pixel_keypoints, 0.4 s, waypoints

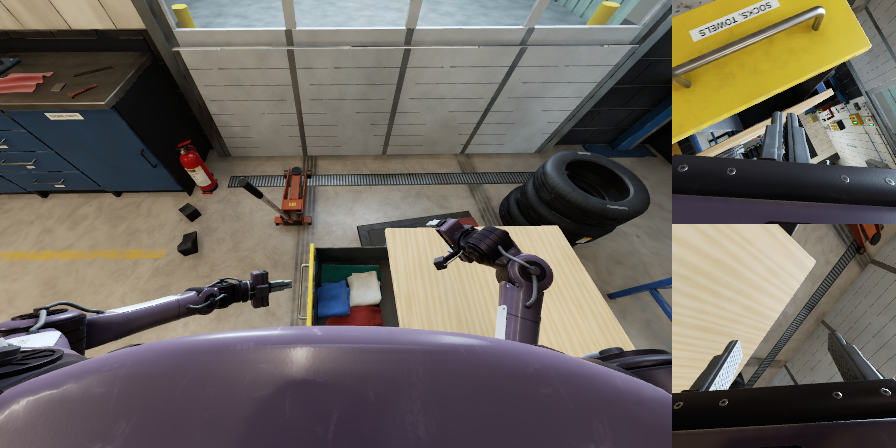R 317 40 682, -1 -3 100, -65 -76 -3, 91. L -168 211 796, 85 -1 53, -2 -100 2, 3. Base. Head 0 58. Camera 1605, 0 -53 -85

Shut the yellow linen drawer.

R618536563609547552587508552 L420602548453586544453600544 B500500500
